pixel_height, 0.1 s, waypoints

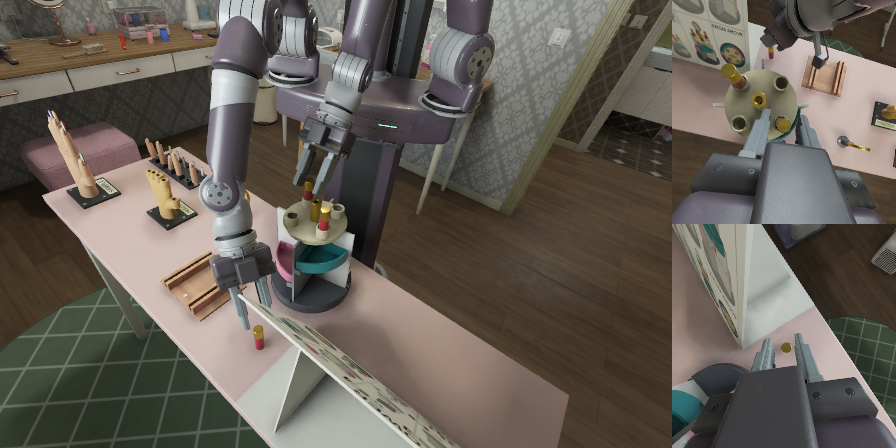R -94 515 328, 26 84 -48, -87 0 -49, 31. L -19 377 545, -30 84 -45, -83 0 56, 38. Base. Camera 618, 6 66 75, 100 -9 0

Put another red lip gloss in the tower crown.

R256319092500500500500 L309177257499499500500 B500500500
